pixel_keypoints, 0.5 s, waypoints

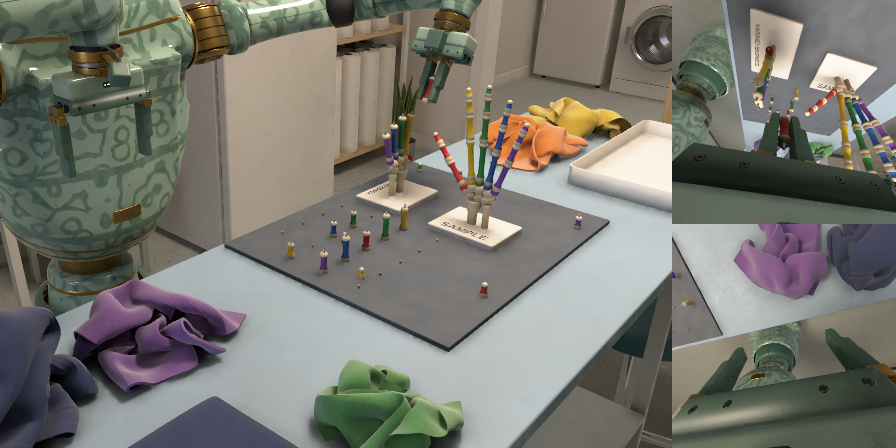R -317 -94 1002, -2 90 43, -66 31 -68, 110. L 174 -244 1366, -31 95 4, 76 28 -58, 14. Base. Camera 1391, 2 -90 -43

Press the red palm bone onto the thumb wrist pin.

R263270500312382500230416500 L610270583592350576584347569 B500500500
